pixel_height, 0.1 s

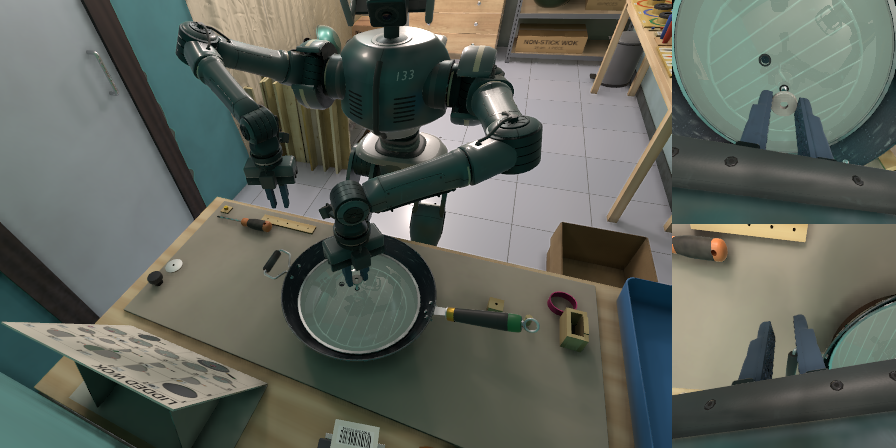R -195 563 672, 0 100 0, 100 0 -7, 21. L -18 614 468, 0 100 0, 92 0 38, 24. Base. Camera 748, -7 69 72, 100 10 0

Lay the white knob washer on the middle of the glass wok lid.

R279201185 L356278127500500500498
